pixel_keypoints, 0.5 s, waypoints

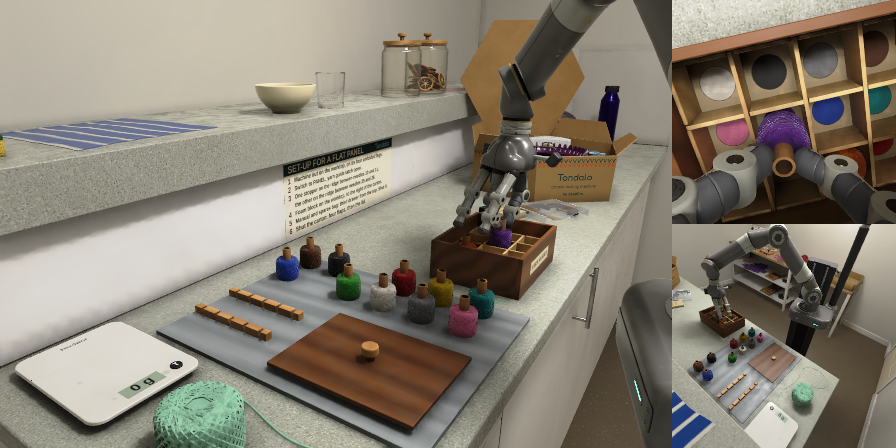R 351 -12 1093, -5 96 27, -78 13 -62, 12, tips 0 -19 176, 30 108 169, 0 16 178, -30 108 169. Base. Camera 442, -1 -95 -31

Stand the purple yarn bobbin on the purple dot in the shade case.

R671426508666508505660510511t500502499i500500500m500497500r500500500 B500500500
